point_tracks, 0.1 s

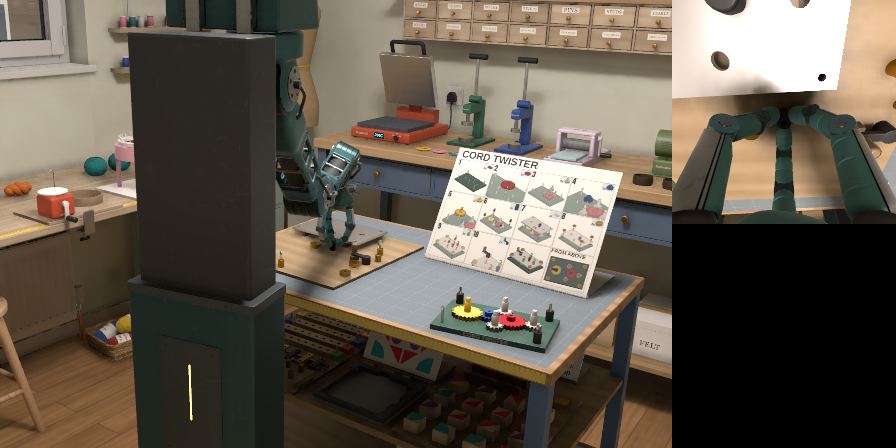R -7 42 1976, -2 96 29, 32 28 -90, 14, tips 0 -15 152, 13 7 153, -14 8 152. Base. Camera 651, 2 -96 -29
0: (332.9, 194.0, 1.941)
1: (330.1, 237.2, 1.991)
2: (334.3, 241.2, 1.961)
3: (0.000, -0.015, 0.152)
4: (0.013, 0.007, 0.153)
5: (-0.014, 0.008, 0.152)
base: (0.000, 0.000, 0.000)

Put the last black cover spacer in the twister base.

0: (332.8, 195.8, 1.942)
1: (330.8, 239.7, 1.986)
2: (333.3, 242.1, 1.968)
3: (0.000, -0.012, 0.152)
4: (0.010, 0.006, 0.152)
5: (-0.011, 0.007, 0.152)
